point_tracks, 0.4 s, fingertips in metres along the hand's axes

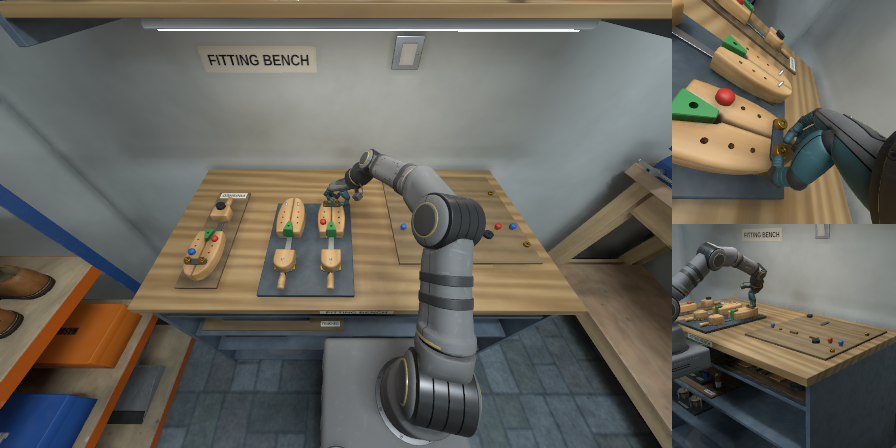R 4 -70 801, 0 65 76, -89 -35 30, 12, tips 14 23 91, 14 57 91, 5 37 62. Base. Head 0 49. Camera 622, 0 -65 -76
0: (336.1, 174.6, 0.710)
1: (340.2, 204.3, 0.796)
2: (332.0, 201.3, 0.806)
3 thumb: (0.014, 0.023, 0.091)
4 index: (0.014, 0.057, 0.091)
5 middle: (0.005, 0.037, 0.062)
base: (0.000, 0.000, 0.000)
head: (0.001, 0.862)

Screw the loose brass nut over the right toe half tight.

0: (336.0, 174.8, 0.711)
1: (339.7, 204.3, 0.797)
2: (332.4, 201.6, 0.806)
3 thumb: (0.014, 0.022, 0.090)
4 index: (0.015, 0.050, 0.091)
